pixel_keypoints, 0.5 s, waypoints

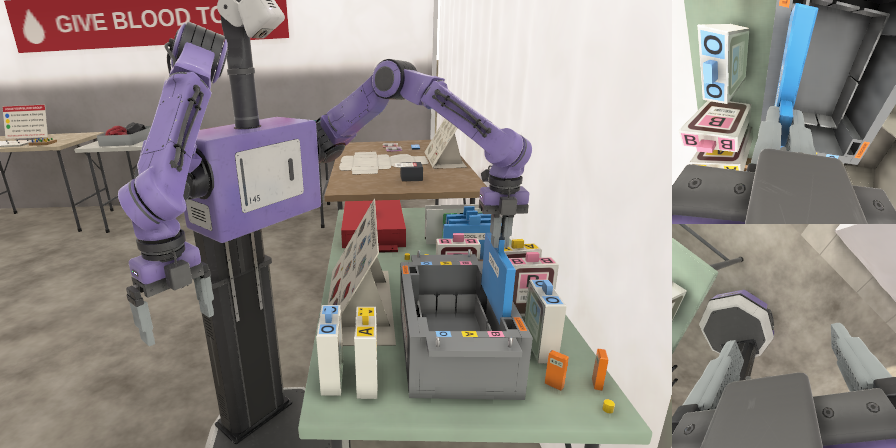R -258 158 742, 5 93 36, -69 29 -66, 94. L 374 38 1038, 5 93 36, -100 2 9, 12. Base. Camera 724, -5 -93 -36

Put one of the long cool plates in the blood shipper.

R329544500 L664487522655559520664559522 B500500500
